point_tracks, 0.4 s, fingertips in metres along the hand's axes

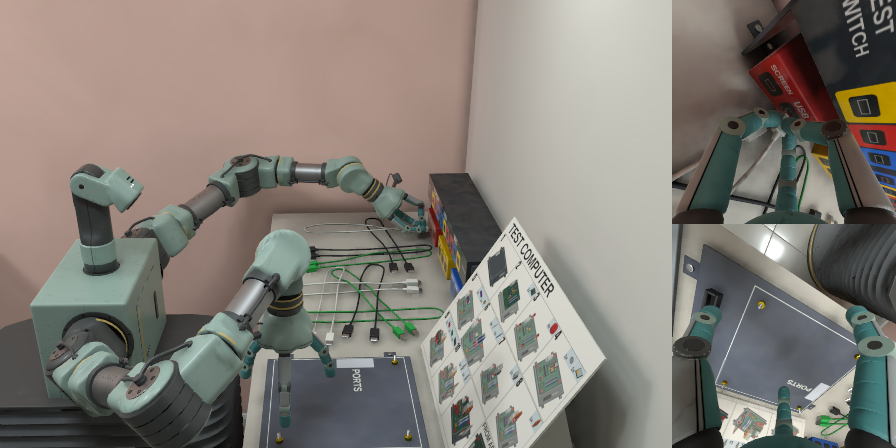R -80 266 1171, 0 91 41, -3 -41 91, 142, tips 0 -82 147, 71 41 147, -71 41 147. L 225 5 1878, 80 56 22, 60 -72 -35, 5, tips 0 5 140, 12 -3 144, -13 0 143. Base. Camera 805, 0 -91 -41
0: (283.8, 322.3, 1.122)
1: (284.2, 417.3, 1.097)
2: (287.9, 356.2, 1.245)
3 thumb: (0.000, -0.082, 0.147)
4 index: (0.071, 0.041, 0.147)
5 middle: (-0.071, 0.041, 0.147)
10: (385.0, 199.1, 1.852)
11: (423.6, 221.7, 1.874)
12: (417.6, 228.4, 1.883)
13 thumb: (0.000, 0.005, 0.140)
14 index: (0.012, -0.003, 0.144)
15 middle: (-0.013, 0.000, 0.143)
base: (0.000, 0.000, 0.000)

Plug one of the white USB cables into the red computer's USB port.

0: (284.8, 322.5, 1.123)
1: (285.1, 417.4, 1.098)
2: (288.6, 356.4, 1.246)
10: (383.9, 200.1, 1.853)
11: (422.9, 222.1, 1.875)
12: (416.1, 229.7, 1.885)
13 thumb: (0.000, -0.005, 0.134)
14 index: (-0.013, 0.008, 0.126)
15 middle: (0.013, 0.008, 0.126)
base: (0.000, 0.000, -0.001)
